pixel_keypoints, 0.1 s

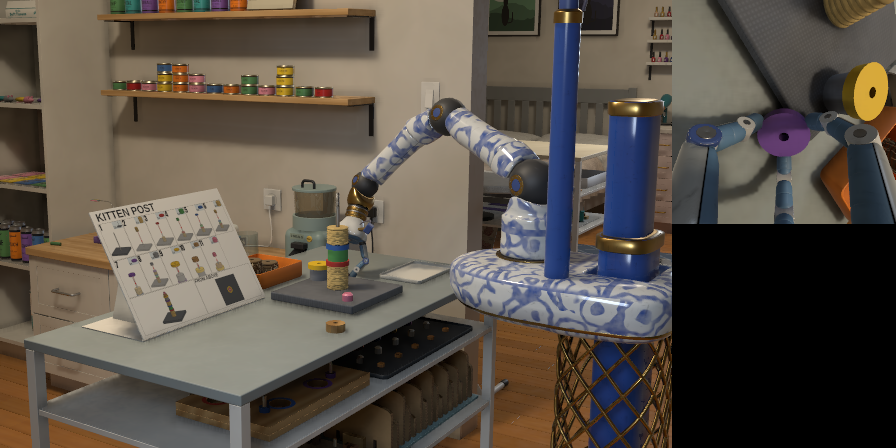R 11 126 2497, -28 93 -24, -96 -27 6, 52, tips 0 -33 147, 30 17 147, -29 17 147. Base. Camera 620, 0 -98 -19

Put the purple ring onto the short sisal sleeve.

R515506500513573500493564500t500510497i488492496m512493496 B500500500
